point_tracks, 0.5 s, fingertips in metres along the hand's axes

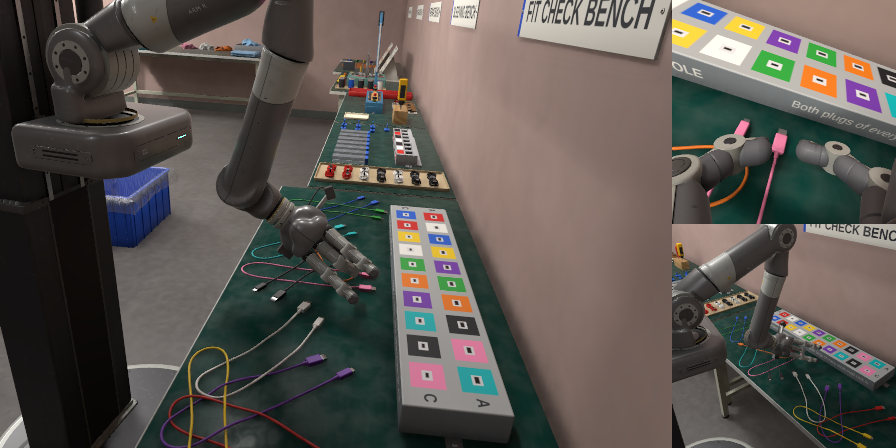R 41 89 1018, 79 58 22, 11 21 -97, 22, tips 0 -24 158, 30 122 159, 0 22 160, -30 122 159. Base. Camera 1280, 6 -92 -39
0: (308.3, 232.8, 0.992)
1: (353.8, 263.6, 1.039)
2: (357.0, 269.8, 0.998)
3 thumb: (0.000, -0.024, 0.158)
4 index: (0.030, 0.122, 0.159)
5 middle: (0.000, 0.022, 0.160)
6 ring: (-0.030, 0.122, 0.159)
base: (0.000, 0.000, 0.000)

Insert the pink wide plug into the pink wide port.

0: (303.5, 239.3, 0.997)
1: (350.0, 268.5, 1.043)
2: (352.4, 275.4, 1.003)
4 index: (0.030, 0.126, 0.156)
5 middle: (0.000, 0.021, 0.160)
6 ring: (-0.030, 0.126, 0.156)
